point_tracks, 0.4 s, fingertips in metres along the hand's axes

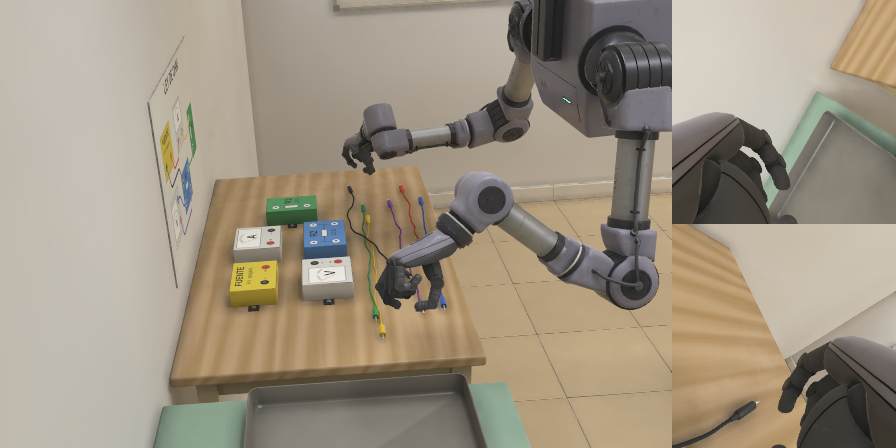R 68 -146 2274, 17 76 63, -58 -44 69, 15, tips 15 25 109, 23 65 110, 5 43 75, -11 40 66, -27 38 60. L 114 141 1363, -10 100 2, 99 10 -7, 10, tips 16 -29 108, 22 -64 110, 5 -44 74, -11 -40 66, -27 -38 60. Base. Camera 918, -6 -90 -42
0: (353.4, 131.6, 2.198)
1: (364.2, 171.2, 2.262)
2: (356.5, 166.0, 2.285)
3 thumb: (0.015, 0.025, 0.109)
4 index: (0.023, 0.065, 0.110)
5 middle: (0.005, 0.043, 0.075)
6 ring: (-0.011, 0.040, 0.066)
7 little: (-0.027, 0.038, 0.060)
10: (413.4, 236.3, 1.361)
11: (415.5, 311.7, 1.362)
12: (396.6, 309.7, 1.364)
13 thumb: (0.016, -0.029, 0.108)
14 index: (0.022, -0.064, 0.110)
15 middle: (0.005, -0.044, 0.074)
16 ring: (-0.011, -0.040, 0.066)
17 little: (-0.027, -0.038, 0.060)
base: (0.000, 0.000, 0.000)

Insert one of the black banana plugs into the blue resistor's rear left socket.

0: (352.3, 137.0, 2.204)
1: (360.4, 170.9, 2.288)
2: (351.3, 167.6, 2.300)
3 thumb: (0.016, 0.030, 0.107)
4 index: (0.022, 0.059, 0.107)
5 middle: (0.005, 0.043, 0.073)
6 ring: (-0.012, 0.040, 0.066)
7 little: (-0.027, 0.037, 0.059)
10: (413.2, 236.2, 1.361)
11: (415.4, 311.7, 1.362)
12: (396.4, 309.7, 1.364)
13 thumb: (0.016, -0.028, 0.108)
15 middle: (0.005, -0.044, 0.075)
